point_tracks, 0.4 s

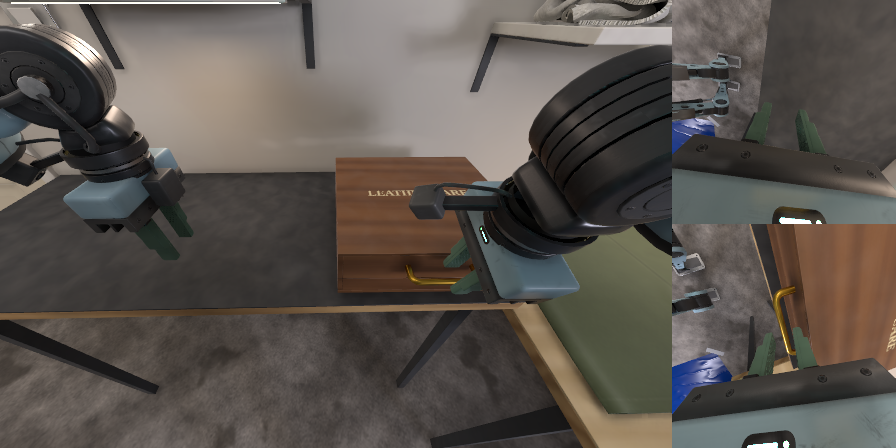R 163 67 299, 1 53 85, 0 -85 53, 26. L -240 25 336, 1 73 69, -1 -69 73, 35. Base. Head 0 43. Camera 362, 0 -73 -68
0: (519.2, 226.0, 0.197)
1: (462.5, 290.2, 0.287)
2: (452.4, 257.0, 0.311)
10: (122.2, 168.0, 0.254)
11: (183.9, 226.9, 0.356)
12: (165.3, 254.2, 0.316)
base: (0.000, 0.000, 0.000)
head: (-0.001, 0.752)

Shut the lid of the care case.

0: (547.2, 204.8, 0.171)
1: (477.9, 288.8, 0.256)
2: (461.5, 242.1, 0.288)
10: (111.5, 160.6, 0.243)
11: (181.6, 217.9, 0.354)
12: (152.2, 259.3, 0.295)
head: (-0.001, 0.751)
